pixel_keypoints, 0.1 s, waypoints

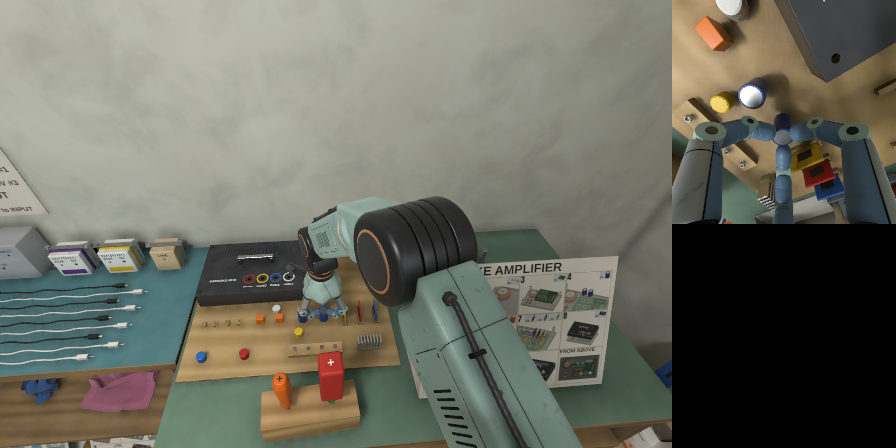R -32 224 843, 1 76 65, 85 -35 39, 19, tips 0 -19 133, 14 8 133, -15 8 133. Base. Camera 762, 0 -75 -66

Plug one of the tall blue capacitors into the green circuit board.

R485579494482628497491621490t500506496i492496494m509496494 B500500500
